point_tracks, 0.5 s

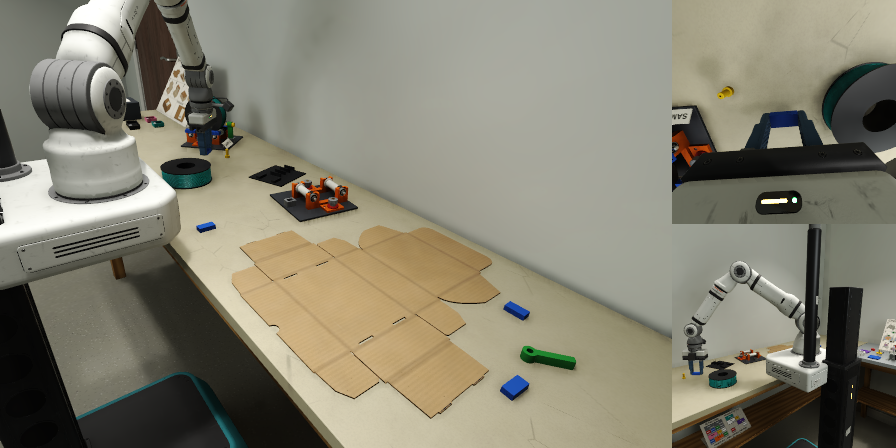R -417 -240 1328, -5 88 46, -9 46 -88, 38. Base. Camera 1294, 5 -89 -46
0: (201.5, 110.5, 1.272)
1: (208.4, 145.6, 1.354)
2: (201.7, 151.0, 1.302)
base: (0.000, 0.000, 0.000)

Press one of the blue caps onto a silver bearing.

0: (238.6, 110.3, 1.211)
1: (245.0, 148.0, 1.286)
2: (236.0, 152.0, 1.246)
